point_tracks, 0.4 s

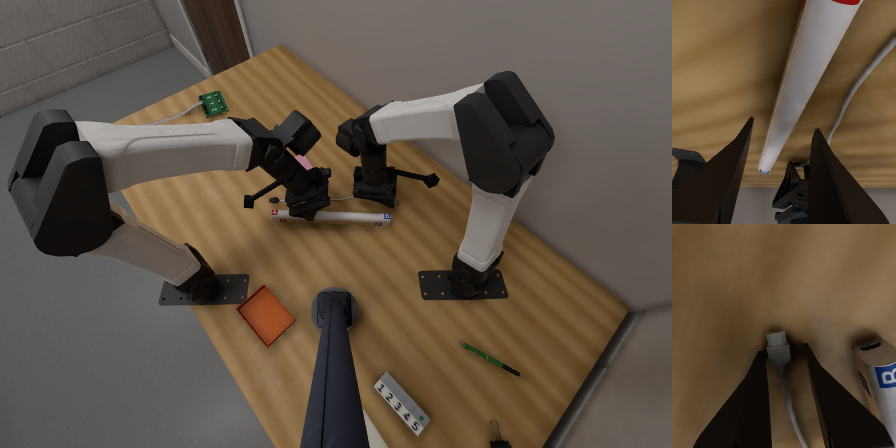R 152 -64 719, 16 49 85, -21 86 -46, 30. L -64 -35 658, 49 43 76, 3 -88 48, 45. Camera 625, 0 -46 -89
0: (392.4, 169.5, 0.617)
1: (392.7, 191.6, 0.731)
2: (390.6, 207.1, 0.708)
10: (276.4, 182.1, 0.567)
11: (309.7, 197.6, 0.674)
12: (307.8, 220.3, 0.643)

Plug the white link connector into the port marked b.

0: (392.4, 169.6, 0.617)
1: (392.2, 195.5, 0.726)
2: (391.1, 203.4, 0.714)
10: (276.4, 182.1, 0.567)
11: (309.7, 197.5, 0.674)
12: (307.8, 220.3, 0.643)
